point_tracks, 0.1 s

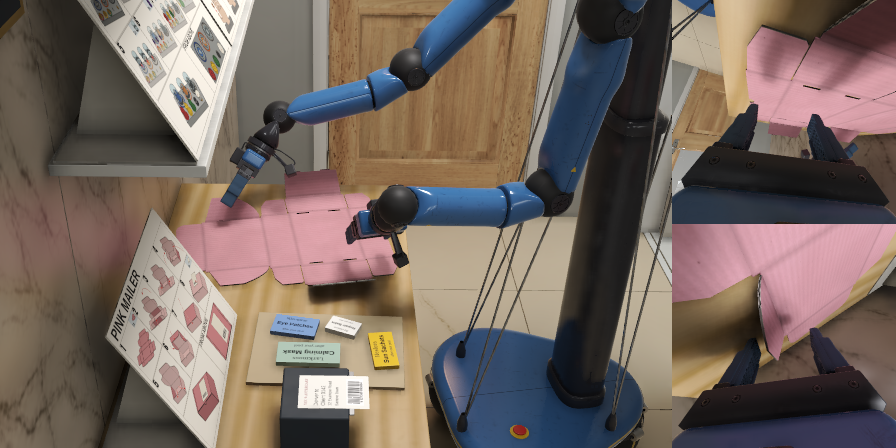R -246 -55 1986, -52 85 -3, 13 4 -99, 70. L 68 22 1835, -21 25 94, -96 12 -25, 70. Base. Camera 1061, 1 -85 -53
0: (255.0, 154.4, 1.990)
1: (227.2, 198.9, 2.030)
2: (227.4, 199.3, 1.941)
10: (382.1, 218.9, 1.721)
11: (346.6, 236.0, 1.823)
12: (387.3, 230.6, 1.846)
base: (0.000, 0.000, 0.000)

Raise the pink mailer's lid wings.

0: (255.1, 154.3, 1.990)
1: (227.3, 198.8, 2.031)
2: (227.5, 199.2, 1.941)
10: (391.5, 223.5, 1.734)
11: (360.2, 237.0, 1.844)
12: (401.8, 235.4, 1.856)
